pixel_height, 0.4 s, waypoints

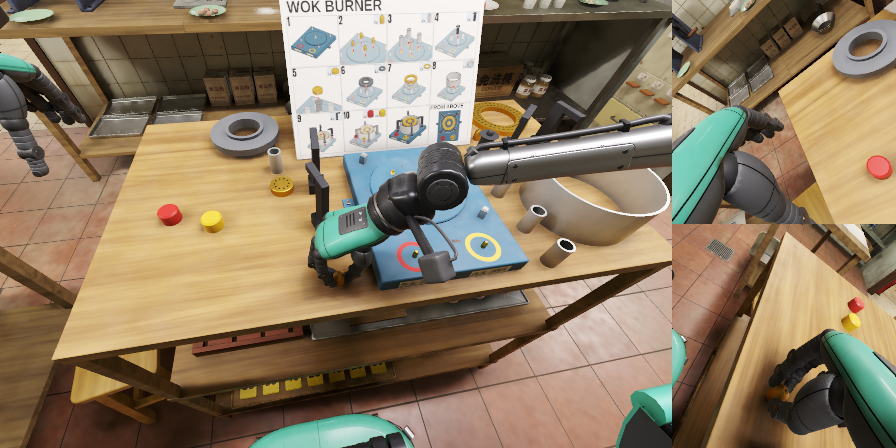R 15 403 220, 0 100 -2, -100 0 0, 10, tips 14 33 124, 24 56 126, 6 58 125, -10 40 63, -21 39 57. L -374 244 337, 0 100 0, 18 0 -98, 96, tips 15 12 123, 21 -106 124, 4 -106 125, -13 -107 122, -28 -104 102. Base. Head -10 42. Camera 422, 2 78 63, 100 -3 0

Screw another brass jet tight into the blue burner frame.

R342261052500478500490t502517495i498489496m500492496r500500495l501501497 L056138178 B500500500
